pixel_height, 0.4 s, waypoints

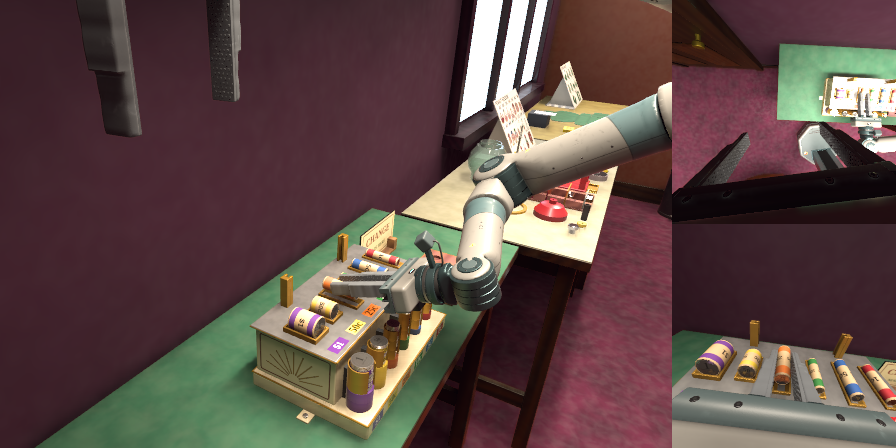R 33 509 812, -81 34 48, 51 0 86, 24. L -124 89 415, 0 100 0, 34 0 94, 128. Base. Camera 673, 2 43 90, 100 -4 0

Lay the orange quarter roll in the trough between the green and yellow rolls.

R341289151500500500515 L180099585 B500500500
